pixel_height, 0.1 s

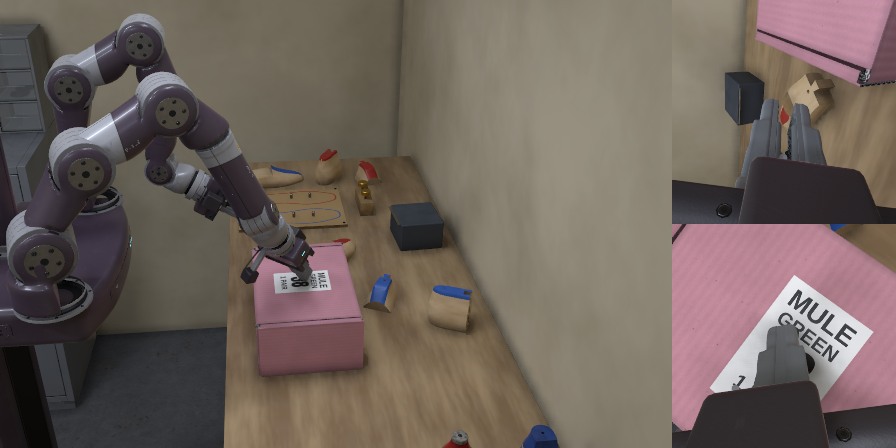R -63 813 1304, 35 82 45, 80 -1 -60, 0. L -182 763 1464, 85 53 2, -53 85 -1, 10. Base. Camera 949, 0 47 88, 100 0 0

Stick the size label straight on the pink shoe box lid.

R303275128499500501500 L253214185500500500500 B500500500
